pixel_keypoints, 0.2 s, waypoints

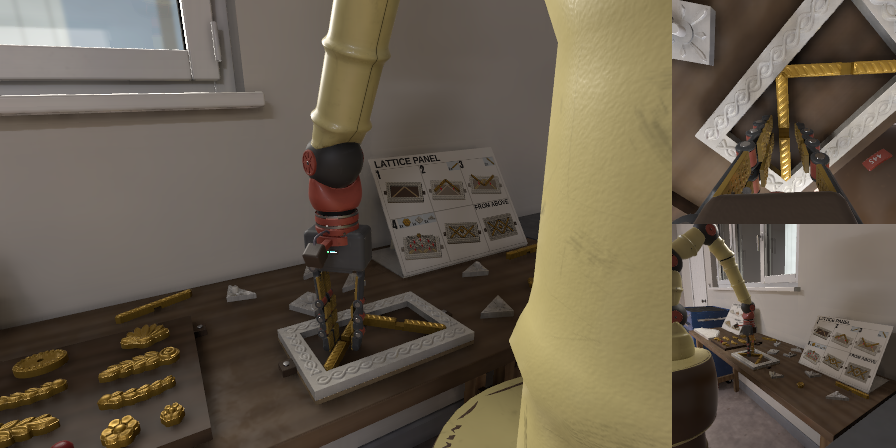R 12 177 580, 6 96 28, 94 4 -33, 30. Base. Camera 1160, -5 -96 -27

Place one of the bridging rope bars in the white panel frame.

R501548494491649495520656495 B500500500
